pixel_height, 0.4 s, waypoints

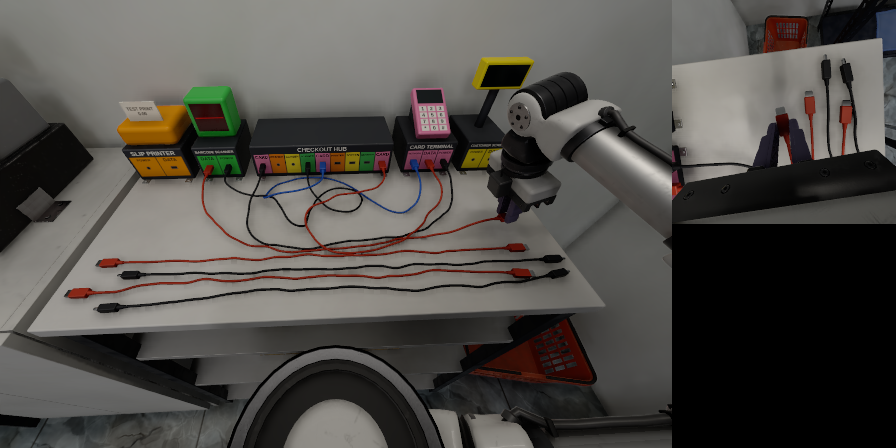R 340 363 351, 29 96 5, 17 0 -99, 16. Base. Head 0 49. Camera 429, 0 75 66, 100 0 0

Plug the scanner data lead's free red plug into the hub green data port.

R472191095500449500484 B500500500 E500499
